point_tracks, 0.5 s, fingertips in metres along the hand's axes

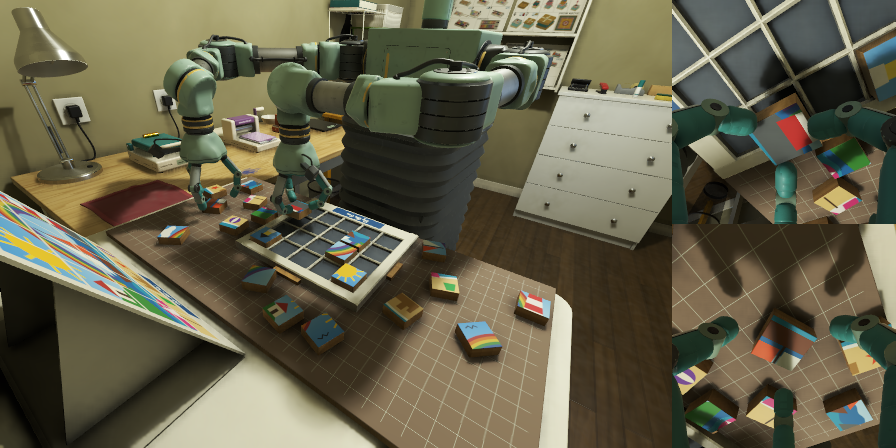R -294 -69 721, -4 85 53, 10 -52 84, 80, tips 0 -48 146, 42 24 147, -41 24 147. L -84 -36 672, -3 85 52, -57 42 -71, 44, tips 0 28 132, 28 -14 132, -28 -14 132. Base. Camera 377, 4 -86 -52
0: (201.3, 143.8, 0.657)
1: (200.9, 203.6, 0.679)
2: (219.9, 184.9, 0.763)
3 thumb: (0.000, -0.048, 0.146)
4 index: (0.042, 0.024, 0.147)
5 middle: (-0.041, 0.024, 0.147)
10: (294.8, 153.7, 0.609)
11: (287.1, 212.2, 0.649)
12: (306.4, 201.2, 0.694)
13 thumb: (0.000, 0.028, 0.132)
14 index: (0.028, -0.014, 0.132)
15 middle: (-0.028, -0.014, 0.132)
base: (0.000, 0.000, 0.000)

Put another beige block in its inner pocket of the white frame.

0: (204.1, 154.8, 0.670)
1: (206.5, 209.9, 0.704)
2: (219.7, 196.7, 0.762)
3 thumb: (0.000, -0.032, 0.135)
4 index: (0.029, 0.017, 0.137)
5 middle: (-0.030, 0.016, 0.136)
10: (296.4, 162.9, 0.619)
11: (290.6, 218.3, 0.665)
12: (305.2, 209.6, 0.700)
13 thumb: (0.000, 0.024, 0.130)
14 index: (0.016, -0.010, 0.127)
15 middle: (-0.017, -0.010, 0.127)
